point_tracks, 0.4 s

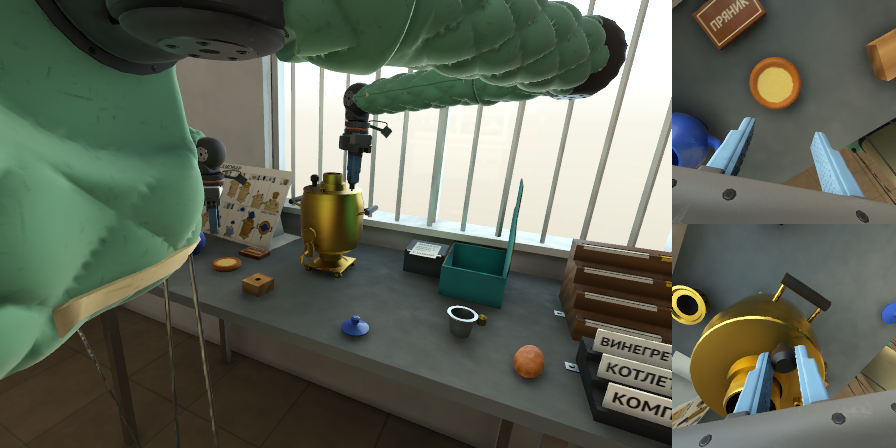R 48 -132 959, -7 96 26, 32 27 -91, 25. L -353 5 983, -2 96 28, 24 28 -93, 59. Base. Camera 437, 3 -96 -28
0: (355.7, 133.0, 0.928)
1: (349.1, 175.4, 0.980)
2: (354.9, 177.7, 0.939)
10: (210.9, 184.1, 0.950)
11: (212.8, 228.8, 0.946)
12: (215.3, 221.1, 1.020)
base: (0.000, 0.000, 0.000)

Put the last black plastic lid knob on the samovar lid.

0: (355.6, 134.4, 0.929)
1: (349.5, 176.9, 0.977)
2: (354.3, 178.8, 0.944)
